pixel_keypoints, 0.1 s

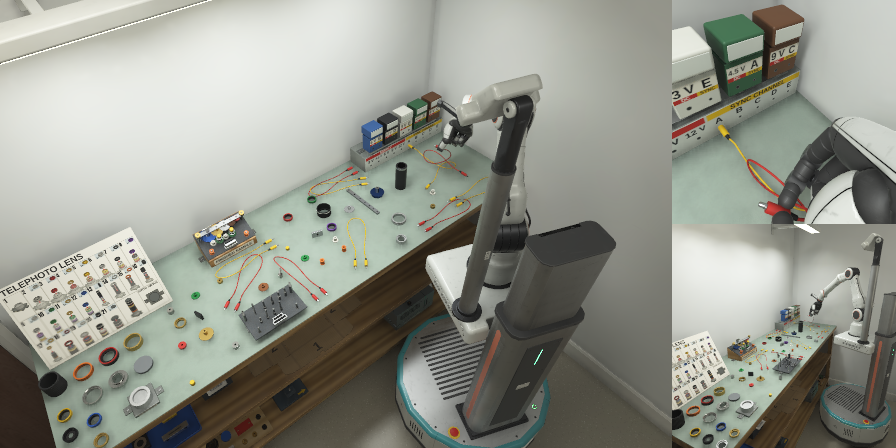R 439 -315 1875, -38 71 59, 39 -46 80, 0, tips 25 53 154, 27 79 156, 9 64 89, -15 61 79, -31 59 72. Base. Camera 2110, -7 -69 -72

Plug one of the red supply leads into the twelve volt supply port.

R615366510601403509602402509t501510495i501491495m500500500r500500500l501500500 B500500500
